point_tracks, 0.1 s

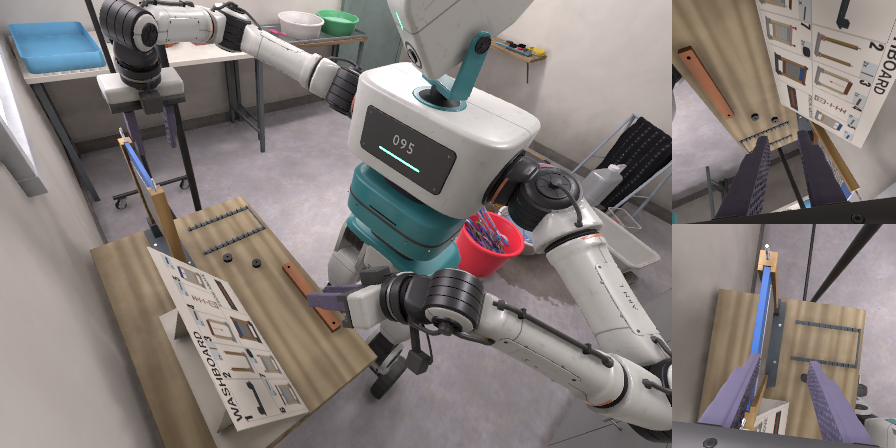R -397 -176 703, -30 51 81, 77 -37 52, 54. L -24 131 580, -64 15 75, -73 15 -66, 32. Base. Camera 832, 13 -70 -71
0: (145.2, 98.1, 0.606)
1: (137.0, 147.2, 0.683)
2: (172.6, 139.2, 0.722)
10: (369.6, 296.5, 0.490)
11: (310.6, 299.6, 0.563)
12: (332.2, 290.9, 0.597)
base: (0.000, 0.000, 0.000)

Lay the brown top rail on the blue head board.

0: (165.7, 112.0, 0.615)
1: (155.9, 159.1, 0.693)
2: (190.0, 150.4, 0.731)
10: (369.7, 296.6, 0.490)
11: (310.7, 299.6, 0.563)
12: (332.4, 291.0, 0.597)
